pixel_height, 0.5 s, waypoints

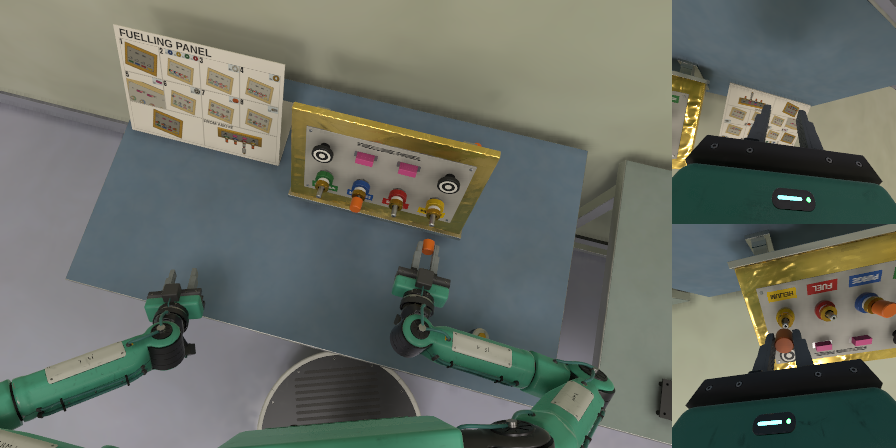R 200 1120 244, 25 34 91, -96 0 26, 25. L -344 1162 194, -6 64 76, -100 -1 -8, 38. Base. Camera 1324, 0 97 26, 100 0 0

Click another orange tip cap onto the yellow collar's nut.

R427240200503500499475 L183274161500500500500 B500500500
